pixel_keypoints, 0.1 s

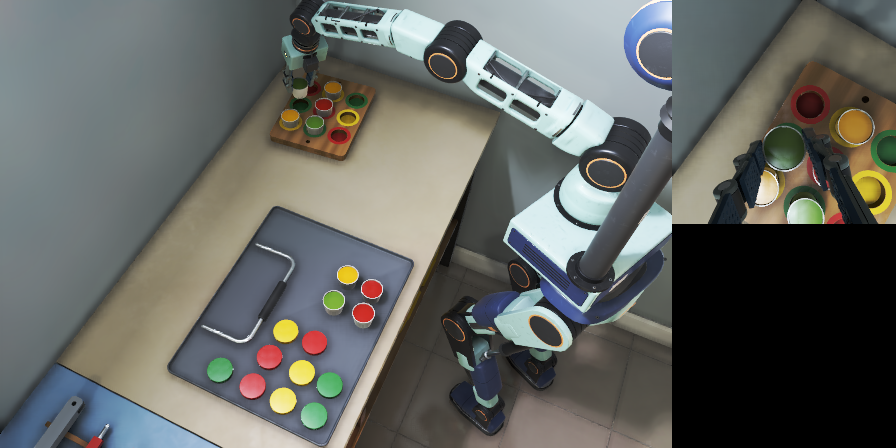R -94 -369 1694, -13 31 94, 91 -34 23, 46. Base. Camera 2072, 0 -57 -82

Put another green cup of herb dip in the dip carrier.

R467253504453295504474285503
